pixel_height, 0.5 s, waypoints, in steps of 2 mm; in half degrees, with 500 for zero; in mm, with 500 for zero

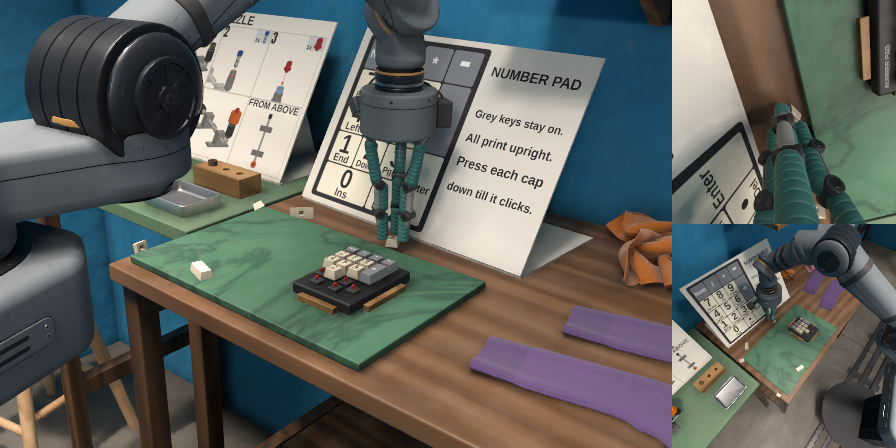R 84 389 947, 0 100 1, -24 1 -97, 18. Camera 1197, 0 37 93, 100 -1 0

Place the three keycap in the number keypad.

R381214427499520501496
